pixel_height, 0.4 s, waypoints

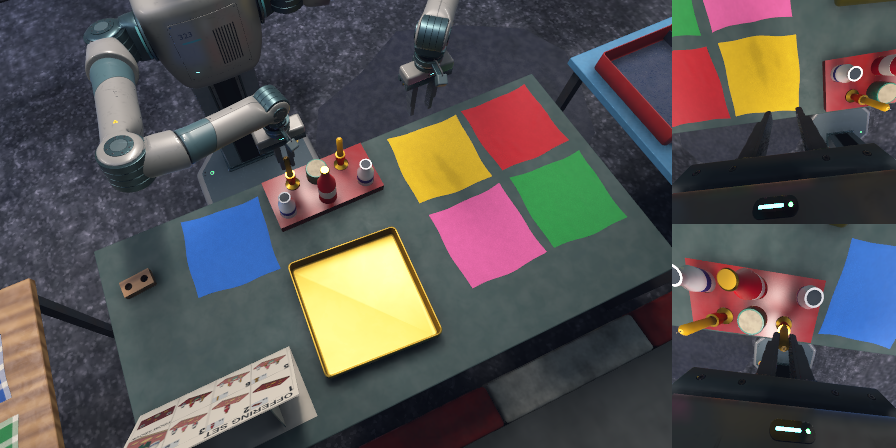R -189 1118 679, 0 100 0, -91 0 -40, 17. L 185 1047 807, 0 100 -1, -91 0 -41, 44. Base. Camera 1274, -4 92 40, 100 4 0

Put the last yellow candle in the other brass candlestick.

R286163152501500501492 L418105227501500500500 B500500500
